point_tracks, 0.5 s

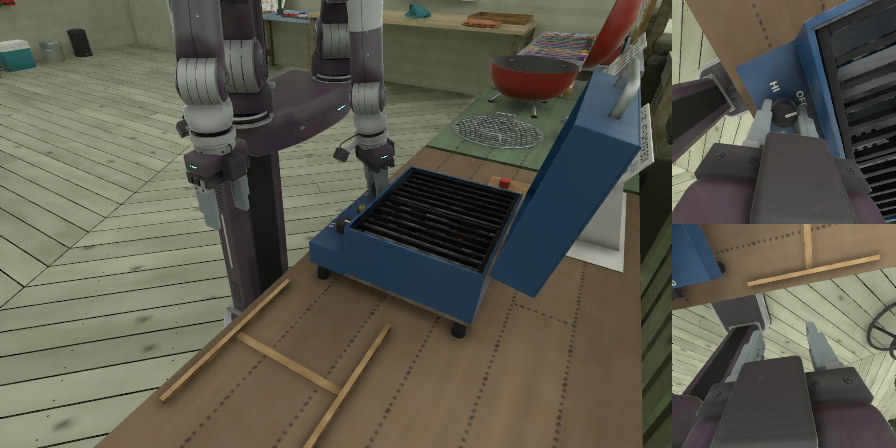R -192 -22 704, 0 82 57, -53 49 -70, 60. L 100 -86 958, 15 77 62, 43 51 -74, 34. Base. Camera 594, 0 -83 -56
0: (214.7, 147.2, 0.636)
1: (242.2, 200.3, 0.733)
2: (209.5, 221.4, 0.676)
10: (371.7, 142.4, 0.883)
11: (382.5, 192.2, 0.937)
12: (371.0, 182.2, 0.978)
base: (0.000, 0.000, 0.000)

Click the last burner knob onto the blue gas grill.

0: (214.6, 147.2, 0.636)
1: (242.2, 200.2, 0.733)
2: (209.5, 221.4, 0.676)
10: (371.5, 147.7, 0.890)
11: (381.1, 195.9, 0.948)
12: (371.8, 187.5, 0.981)
